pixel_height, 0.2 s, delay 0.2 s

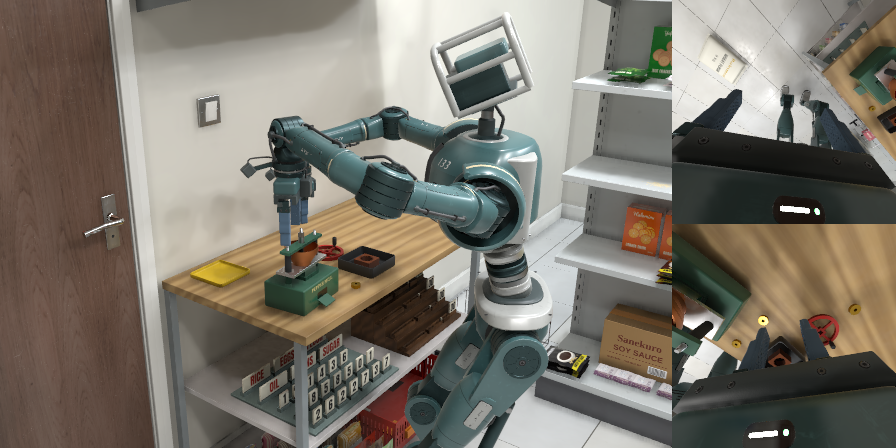R -106 731 1989, 0 100 0, -39 0 92, 44. L -97 550 1419, 0 100 0, 11 0 99, 110. Base. Camera 904, 0 35 93, 100 0 0

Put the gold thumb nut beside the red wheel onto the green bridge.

R300222116501539500500 B500500500
